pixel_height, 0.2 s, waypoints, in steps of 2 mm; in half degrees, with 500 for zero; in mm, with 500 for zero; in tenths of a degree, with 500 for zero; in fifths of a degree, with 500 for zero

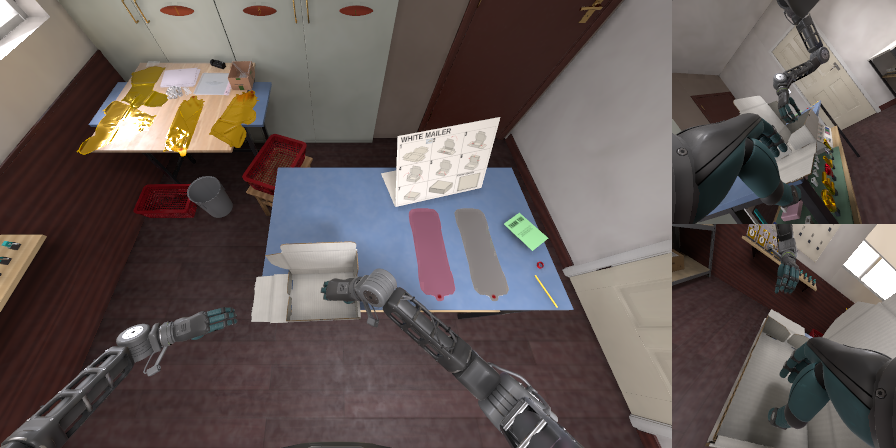R 11 780 106, 5 100 -1, -98 5 17, 48, tips 15 15 124, 21 78 126, 4 78 125, -13 79 122. L -355 794 30, 55 81 20, -77 58 -26, 54, tips 15 -12 124, 21 -81 125, 4 -82 125, -13 -82 122. Base. Head 0 64. Camera 1640, 0 90 44, 100 0 0

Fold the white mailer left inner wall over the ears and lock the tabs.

R336298412500499500499t500500500i500500500m500500500r500500500 L226322423500500500501t500500500i500500500r500500500 B500500500
